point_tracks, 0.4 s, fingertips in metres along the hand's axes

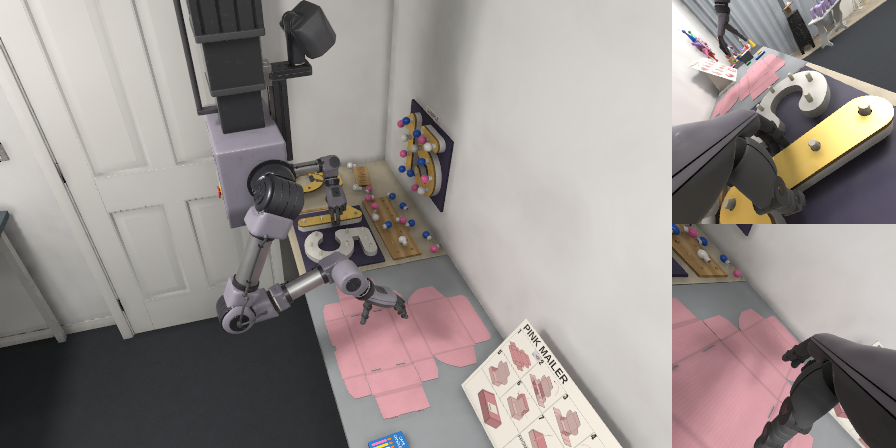R 136 275 1430, 6 84 54, 92 -25 29, 96, tips 15 -12 123, 26 105 124, 5 106 125, -16 106 122, -40 102 103. L -13 -28 1999, 2 77 64, -24 -62 75, 62, tips 15 -8 124, 24 -85 126, 5 -86 126, -12 -42 61, -27 -39 55. Base. Camera 2082, -2 -78 -63
0: (379.7, 283.4, 1.365)
1: (362.6, 319.9, 1.413)
2: (396.9, 308.0, 1.447)
3 thumb: (0.015, -0.012, 0.123)
4 index: (0.026, 0.105, 0.124)
5 middle: (0.005, 0.106, 0.125)
6 ring: (-0.016, 0.106, 0.122)
7 little: (-0.040, 0.102, 0.103)
10: (331.1, 193.3, 1.922)
11: (329.7, 210.5, 2.030)
12: (334.2, 222.3, 1.968)
13 thumb: (0.015, -0.008, 0.124)
14 index: (0.024, -0.085, 0.126)
15 middle: (0.005, -0.086, 0.126)
16 ring: (-0.012, -0.042, 0.061)
17 little: (-0.027, -0.039, 0.055)
base: (0.000, 0.000, 0.000)

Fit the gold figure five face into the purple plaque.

0: (379.8, 283.4, 1.365)
1: (362.7, 319.8, 1.413)
2: (397.0, 308.0, 1.447)
10: (330.9, 189.2, 1.913)
11: (329.0, 206.6, 2.021)
12: (334.4, 218.5, 1.958)
13 thumb: (0.015, -0.007, 0.124)
14 index: (0.024, -0.087, 0.126)
16 ring: (-0.011, -0.040, 0.066)
17 little: (-0.027, -0.038, 0.059)
